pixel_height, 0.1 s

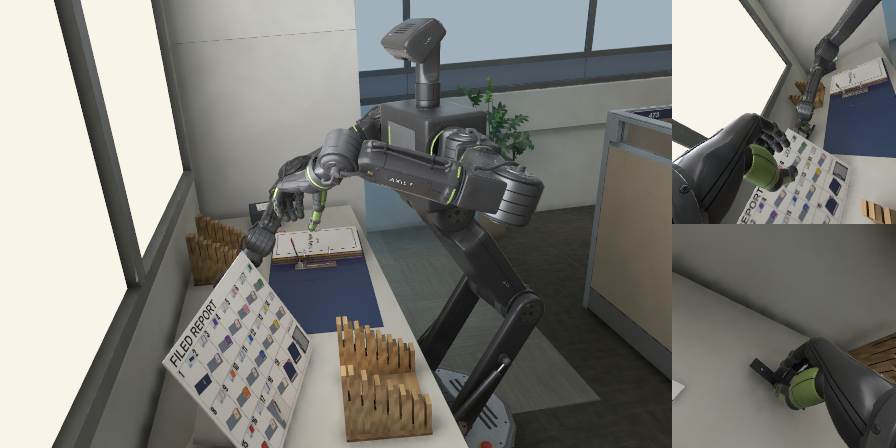R -340 739 1232, 0 100 0, -99 0 17, 8, tips 15 35 124, 21 58 126, 4 57 125, -13 55 122, -28 54 109. L -89 384 968, -16 97 19, 61 25 -75, 29, tips 15 -25 124, 21 -69 125, 4 -69 125, -12 -70 122, -27 -72 109. Base. Camera 775, -3 38 92, 100 7 0

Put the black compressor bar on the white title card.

R234295069492498501492t500512497i500494498m500498499r501499500l500501500 L304218392500500500499t500500500i500501500m500500500r500499500l500500500 B500500500
